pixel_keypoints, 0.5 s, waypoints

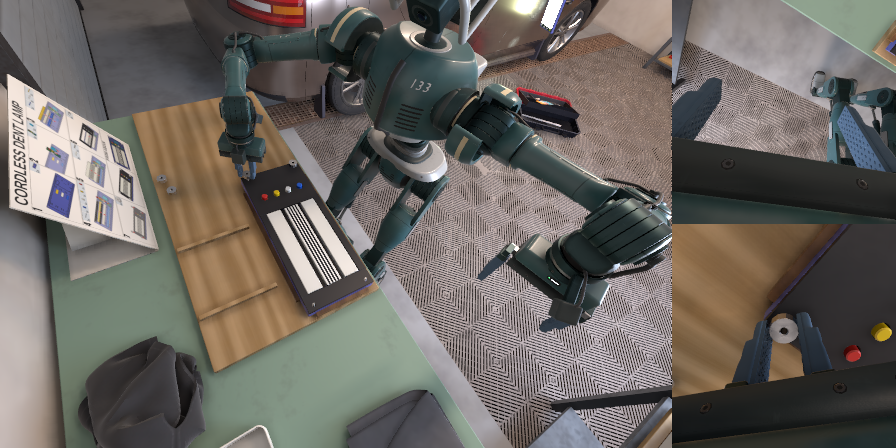R -255 -146 883, -12 56 82, 99 16 3, 25. L 305 126 525, -12 56 82, -69 -64 34, 110. Base. Camera 1564, 12 -56 -82

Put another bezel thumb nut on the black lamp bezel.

R405378508408425508414427506 L728561499
